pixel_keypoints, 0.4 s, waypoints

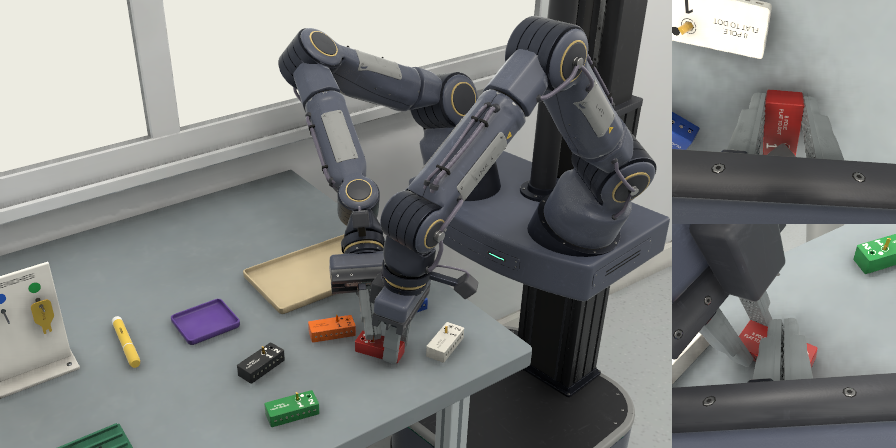R 55 158 1202, 8 87 -49, -100 7 -5, 1. L 89 183 1201, -7 84 55, -43 47 -77, 29. Camera 784, -3 -86 -50

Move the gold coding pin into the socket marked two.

R528545497540650497530652497 L567587500556688510560676491
